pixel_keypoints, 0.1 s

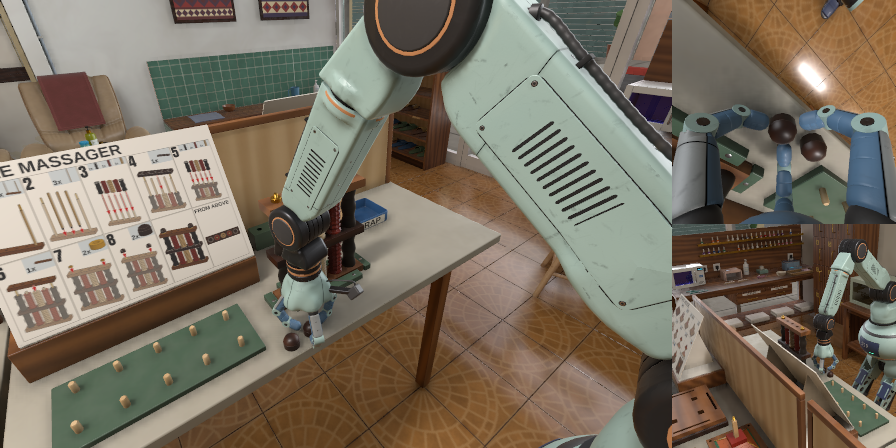R -50 210 677, 3 85 52, -66 41 -63, 37, tips 0 -27 132, 23 13 132, -23 14 132. Base. Camera 1360, -2 -85 -53

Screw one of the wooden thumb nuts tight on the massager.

R469589502484645502464671502t500500500i500500500m499500500 B500500500
